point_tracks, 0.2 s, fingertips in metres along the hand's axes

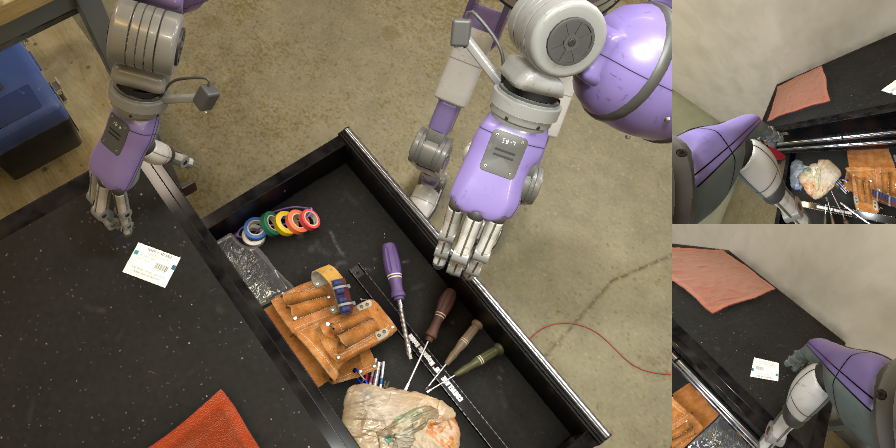R -233 -39 859, 13 38 92, -66 72 -21, 96, tips 15 -12 123, 21 106 124, 4 106 125, -13 107 122. L 139 -8 731, -1 42 91, 39 -84 39, 96, tips 15 12 123, 21 -106 124, 4 -106 125, -13 -107 122. Camera 1736, 1 -42 -91
0: (113.4, 147.4, 0.749)
1: (185.8, 160.9, 0.871)
2: (121.2, 225.2, 0.847)
3 thumb: (0.015, -0.012, 0.123)
4 index: (0.021, 0.106, 0.124)
5 middle: (0.004, 0.106, 0.125)
6 ring: (-0.013, 0.107, 0.122)
10: (485.0, 160.1, 0.622)
11: (477.7, 172.6, 0.754)
12: (444.6, 260.8, 0.708)
13 thumb: (0.015, 0.012, 0.123)
14 index: (0.021, -0.106, 0.124)
15 middle: (0.004, -0.106, 0.125)
16 ring: (-0.013, -0.107, 0.122)

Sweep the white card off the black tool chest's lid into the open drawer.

0: (108.1, 178.1, 0.755)
1: (183.6, 188.9, 0.875)
2: (116.9, 251.0, 0.854)
10: (484.9, 160.0, 0.622)
11: (477.6, 172.4, 0.754)
12: (444.5, 260.6, 0.708)
